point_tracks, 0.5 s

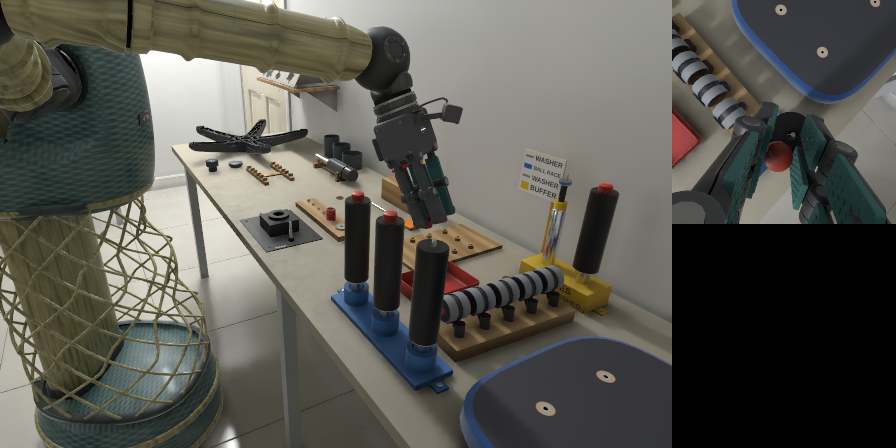R 144 -22 695, 36 92 18, -53 36 -77, 23. Base. Camera 561, 0 -91 -42
0: (404.3, 132.7, 0.674)
1: (436.0, 203.8, 0.712)
2: (425.4, 213.3, 0.679)
base: (0.000, 0.000, 0.000)

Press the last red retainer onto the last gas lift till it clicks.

0: (409.0, 137.4, 0.666)
1: (438.1, 211.8, 0.694)
2: (433.1, 216.4, 0.679)
